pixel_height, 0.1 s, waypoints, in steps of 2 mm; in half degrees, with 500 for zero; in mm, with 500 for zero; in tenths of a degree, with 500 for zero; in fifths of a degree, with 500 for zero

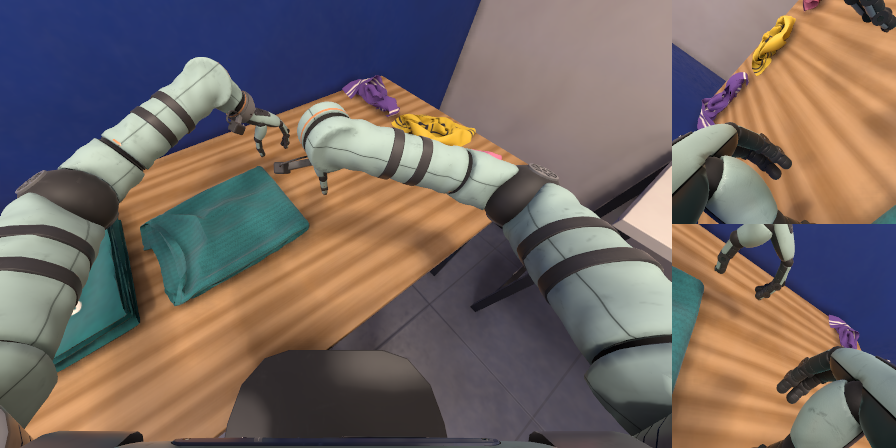R -26 385 373, 0 100 -1, -4 1 100, 52, tips 12 7 105, 18 71 105, 3 72 105. L -162 403 501, -6 100 -5, -76 -7 -64, 52, tips 12 -7 105, 18 -71 106, 3 -72 105. Base. Head 0 48. Camera 1334, 0 84 55, 100 0 0

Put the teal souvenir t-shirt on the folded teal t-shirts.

R318187463496519501501t500500500i500500500m500500500 L268152458500499499501t500500500i500500500m500500500 B500500499 E500498
